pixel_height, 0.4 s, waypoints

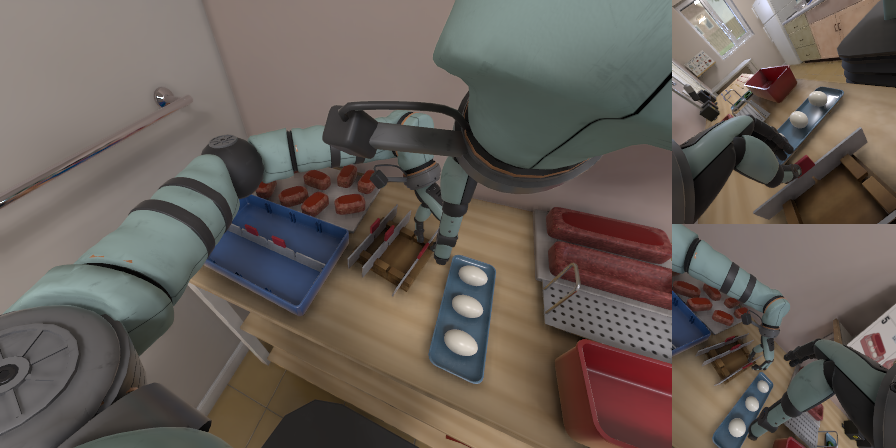R 102 189 177, 0 100 0, 43 0 90, 81, tips 13 -10 103, 18 89 104, 3 90 105. L 154 407 313, -11 98 -14, -78 0 63, 16, tips 12 -25 104, 18 -54 105, 4 -54 105. Base. Head 26 41. Camera 491, -4 74 67, 100 6 0

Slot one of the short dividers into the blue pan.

R452214302 L424247063500500500485t500493500i500508500m500508500 B500500500
